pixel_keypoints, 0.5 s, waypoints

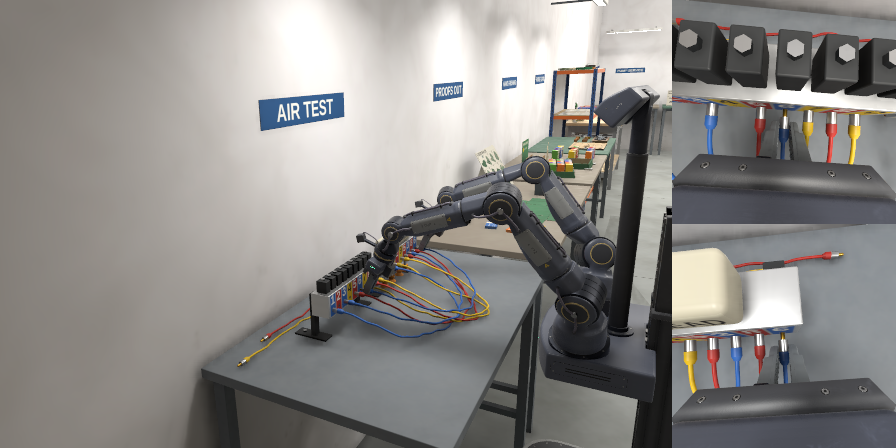R 330 88 1986, -33 83 46, 51 -25 82, 13. L 102 201 1616, -32 83 46, 52 -25 82, 13. Base. Camera 746, -4 -96 -27

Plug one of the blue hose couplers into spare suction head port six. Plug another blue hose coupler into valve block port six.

R596494504581534505583532500 L542549501530592499527596506 B499500500
